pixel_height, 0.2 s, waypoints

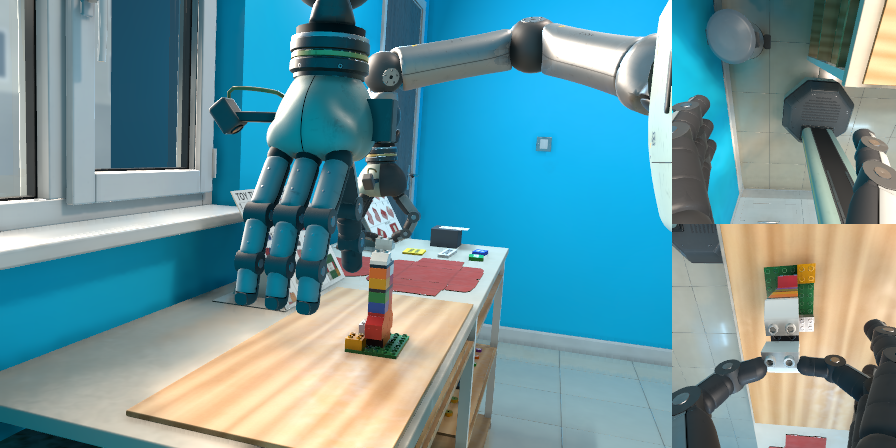R 99 168 1136, 9 100 -2, -95 9 28, 25, tips 0 -24 130, 23 78 145, 0 19 130, -23 84 143. L -8 94 472, 0 100 0, 36 0 93, 126, tips 0 76 145, 23 -74 147, 0 -74 147, -23 -74 147. Base. Camera 373, 1 12 99, 100 -5 0

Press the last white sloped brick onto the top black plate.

R381250187500500498485t500521487i500500500m500471480r500505496 L318268279500500500500 B500501500
